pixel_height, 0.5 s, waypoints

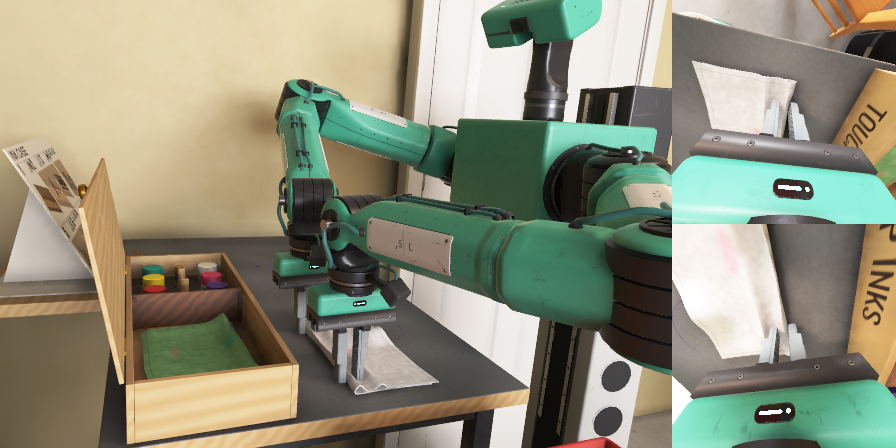R -26 337 818, 3 100 1, -93 3 -36, 15. L 38 337 663, 2 100 2, -93 3 -36, 14. Base. Camera 351, 1 20 98, 100 -6 0

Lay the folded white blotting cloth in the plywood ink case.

R303325011500500500485 L343372012500500500486 B500500500
